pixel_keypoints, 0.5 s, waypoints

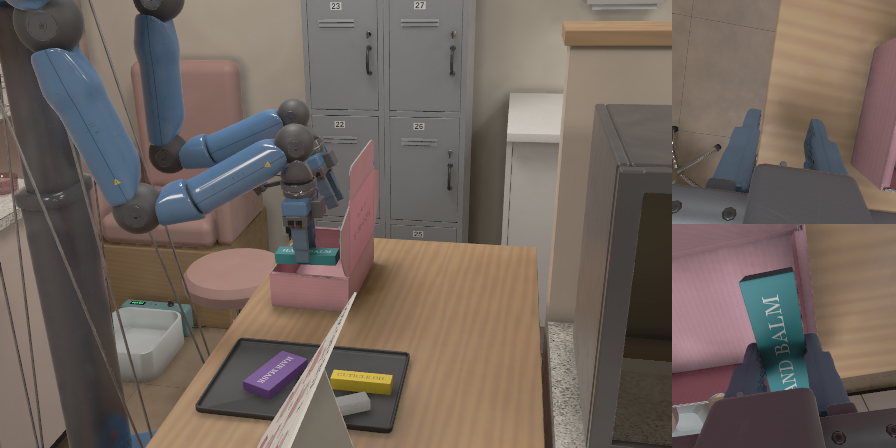R -61 55 1505, 8 92 38, -24 39 -89, 35. L -3 -59 1807, 43 87 25, -24 38 -89, 40. Base. Camera 730, -3 -93 -38

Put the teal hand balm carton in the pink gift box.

R495425597500496591494508597 L476395500494468500501456500 B500500500
